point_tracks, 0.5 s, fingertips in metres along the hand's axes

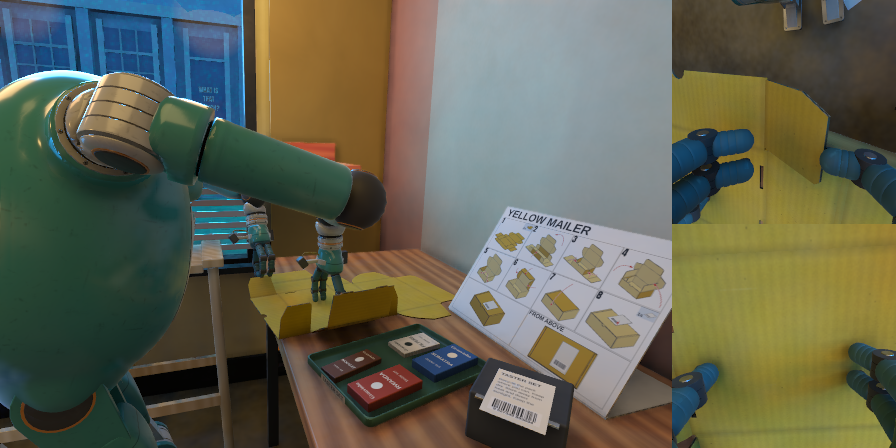R -18 199 944, -2 98 21, -45 -20 87, 100, tips 0 -60 146, 12 57 147, -12 57 147. L -201 149 1049, 14 98 -14, -42 19 89, 44, tips 0 33 130, 12 -28 131, -12 -28 131. Base. Camera 401, 3 -98 -20
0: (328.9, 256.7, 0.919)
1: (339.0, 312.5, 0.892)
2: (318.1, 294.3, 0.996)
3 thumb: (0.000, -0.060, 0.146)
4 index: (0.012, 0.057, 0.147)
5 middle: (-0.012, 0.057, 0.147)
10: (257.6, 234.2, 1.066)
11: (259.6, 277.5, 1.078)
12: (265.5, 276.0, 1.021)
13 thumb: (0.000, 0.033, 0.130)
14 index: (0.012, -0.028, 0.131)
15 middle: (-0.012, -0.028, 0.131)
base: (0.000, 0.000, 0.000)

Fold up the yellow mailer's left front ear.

0: (328.8, 263.0, 0.922)
1: (339.2, 318.9, 0.893)
2: (318.0, 300.3, 0.999)
3 thumb: (0.000, -0.056, 0.147)
4 index: (0.012, 0.063, 0.147)
5 middle: (-0.012, 0.063, 0.147)
10: (264.9, 228.6, 1.004)
11: (267.8, 274.8, 1.007)
12: (273.5, 272.6, 0.959)
13 thumb: (0.000, 0.023, 0.129)
